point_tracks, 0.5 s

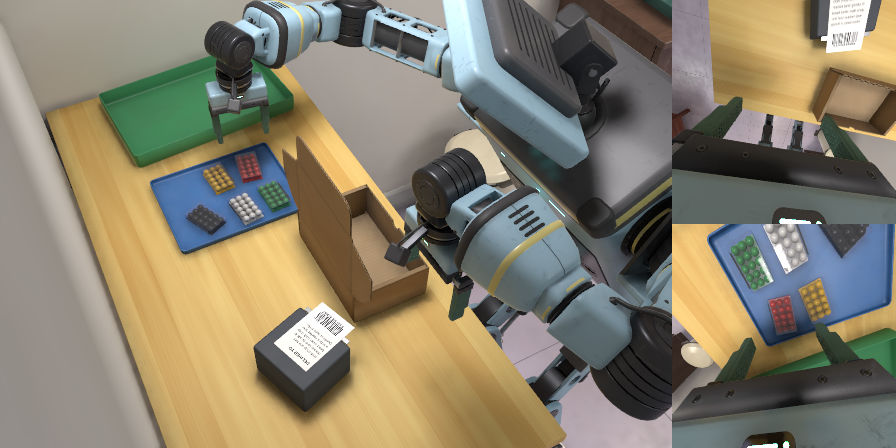R -191 -190 1461, 2 66 75, -95 24 -19, 85. L 144 85 1051, 1 66 75, -46 -66 59, 110. Base. Camera 1086, -1 -66 -75
0: (234.6, 83.0, 1.372)
1: (266.4, 125.1, 1.472)
2: (216.5, 136.0, 1.451)
10: (440.6, 227.6, 0.961)
11: (409.4, 250.6, 1.089)
12: (457.3, 313.4, 1.013)
base: (0.000, 0.000, 0.000)

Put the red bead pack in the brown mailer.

0: (237.2, 92.5, 1.387)
1: (263.3, 134.7, 1.485)
2: (224.7, 143.1, 1.469)
